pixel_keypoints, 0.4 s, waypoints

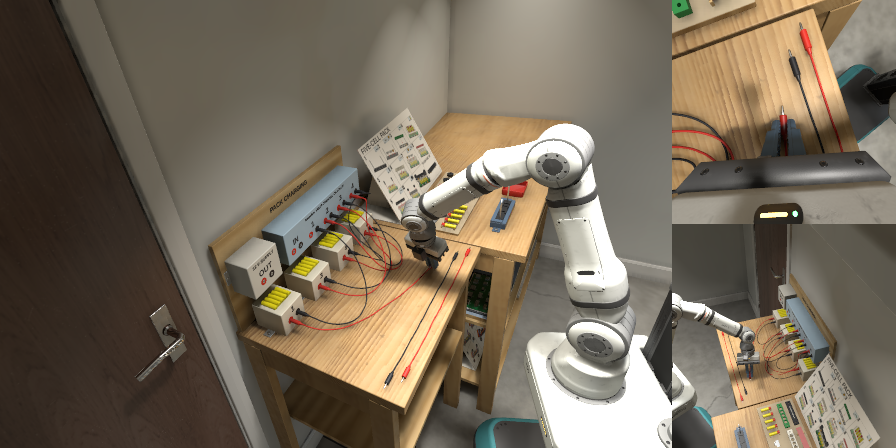R 283 116 1211, 35 62 70, 71 32 -63, 9. Base. Camera 821, -12 -83 -55

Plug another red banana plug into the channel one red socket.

R580501453580537458588539466 B500500500
